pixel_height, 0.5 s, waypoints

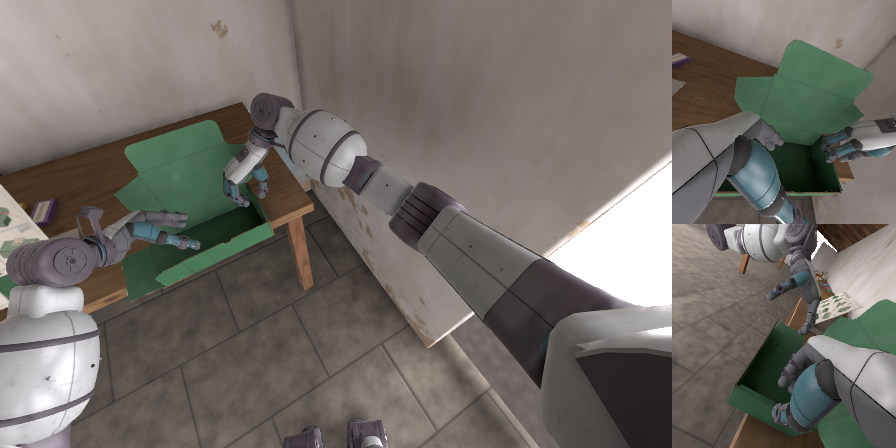R -244 626 533, -1 100 -1, -87 -1 -49, 29, tips 21 33 153, 29 83 154, 5 83 155. L -373 580 383, 72 62 31, 59 -31 -75, 116, tips 21 8 153, 30 -127 154, 6 -129 155. Base. Camera 743, 0 82 57, 100 0 0

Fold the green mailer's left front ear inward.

R232207089499497501506t500497500i500503500m500503500 L143265126515508517464t500483500i500520500m500520500 B500500500
